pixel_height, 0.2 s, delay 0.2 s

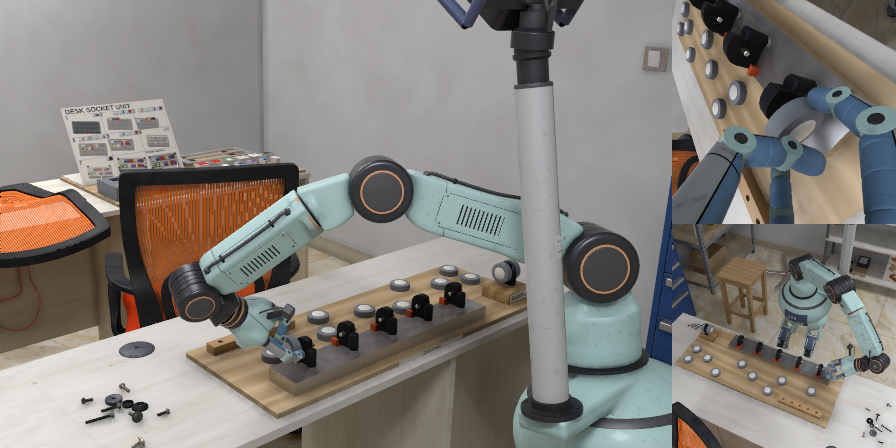R -75 646 1315, 59 60 53, -45 80 -40, 42, tips 0 24 114, 29 12 150, -29 12 149. Base. Camera 748, 0 30 95, 100 -2 0

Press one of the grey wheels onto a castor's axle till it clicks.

R291345091499499501485t500500500i485497497m515497497 B500500500
